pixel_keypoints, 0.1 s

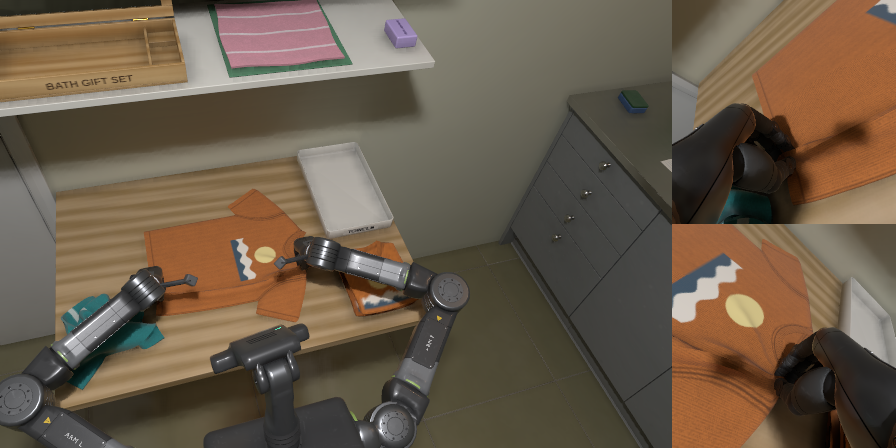R -93 118 1481, -9 63 77, -31 -75 58, 0, tips 16 47 121, 20 60 125, 4 57 124, -12 55 122, -28 57 109. L -455 187 1380, -9 64 77, 31 75 -59, 0, tips 17 -43 122, 22 -57 125, 4 -56 124, -12 -52 122, -28 -54 109. Base. Camera 1244, 9 -63 -77

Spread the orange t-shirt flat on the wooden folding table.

R468513489468558490466550490t503520490i500484494m501495498r500499500l501499500 L315558488324603489323594489t502477488i498516493m501505498r500499500l500499500 B500500500
